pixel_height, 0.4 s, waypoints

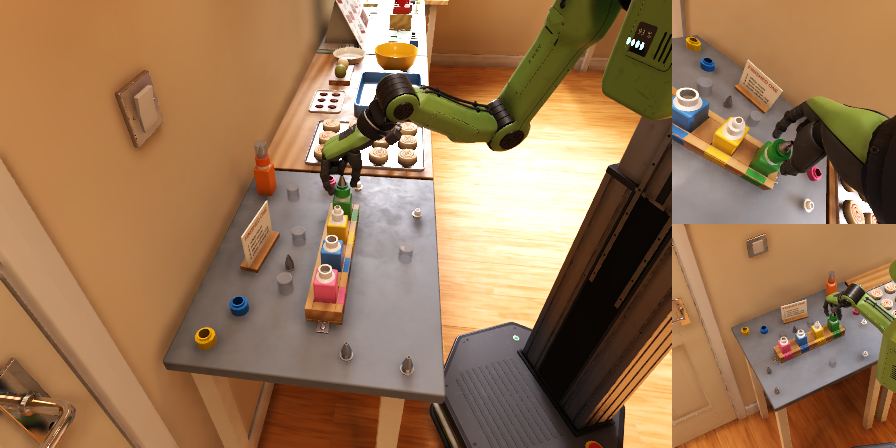R 0 540 752, 0 100 0, -99 0 12, 17, tips -1 22 125, 31 66 126, 6 44 70, -10 42 62. Base. Camera 657, -1 65 76, 100 2 0

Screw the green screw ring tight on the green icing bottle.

R340184117500500500483t513520499i491479494m500500500r500500500 B500500500
